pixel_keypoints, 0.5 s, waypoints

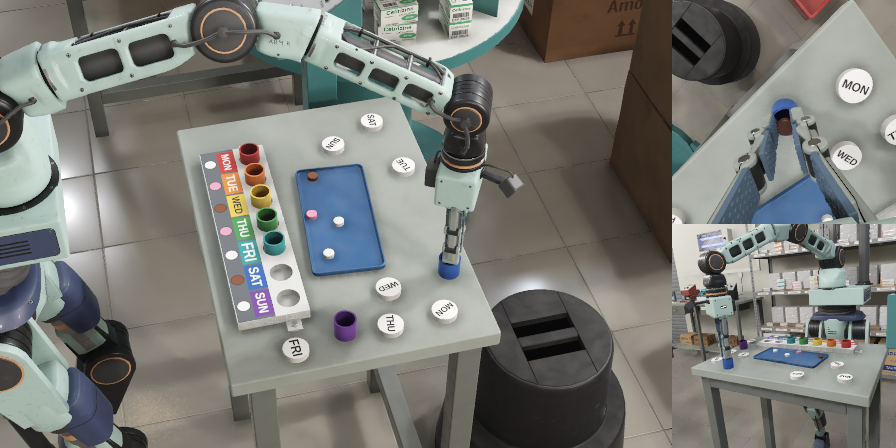R 184 35 1757, 0 72 70, -27 67 -69, 16. Camera 1329, -1 -71 -71

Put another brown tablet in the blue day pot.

R621448500619522499614543501
